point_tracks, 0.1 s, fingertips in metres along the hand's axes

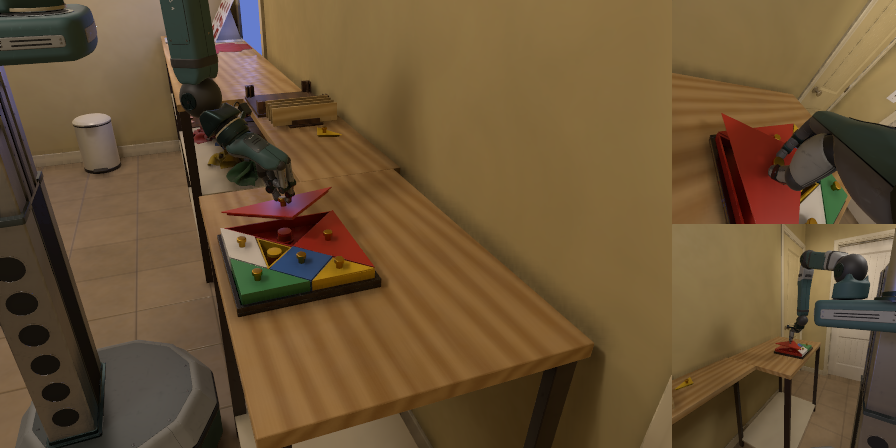R -105 -55 978, 21 81 55, 81 17 -56, 4, tips 15 33 124, 16 60 125, 7 45 63. Base. Camera 532, -1 -88 -48
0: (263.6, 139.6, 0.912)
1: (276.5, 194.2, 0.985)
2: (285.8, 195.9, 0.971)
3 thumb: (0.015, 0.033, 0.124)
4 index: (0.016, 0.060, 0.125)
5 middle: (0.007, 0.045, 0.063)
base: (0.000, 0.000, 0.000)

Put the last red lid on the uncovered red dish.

0: (264.5, 143.1, 0.915)
1: (278.6, 197.3, 0.986)
2: (286.2, 198.8, 0.974)
3 thumb: (0.016, 0.045, 0.120)
4 index: (0.017, 0.048, 0.121)
base: (0.000, 0.000, -0.001)
